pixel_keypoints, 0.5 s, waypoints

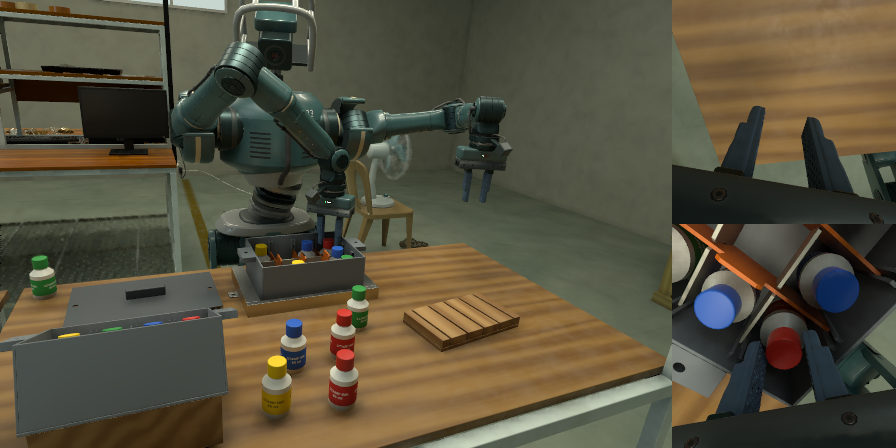R -17 41 1132, -6 95 31, -95 -15 29, 33. L 342 -67 1102, -6 94 33, -100 -5 -5, 33. Base. Camera 492, 6 -95 -32

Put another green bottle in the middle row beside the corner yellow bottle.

R501432448510507448487501451 L644386500 B500500500
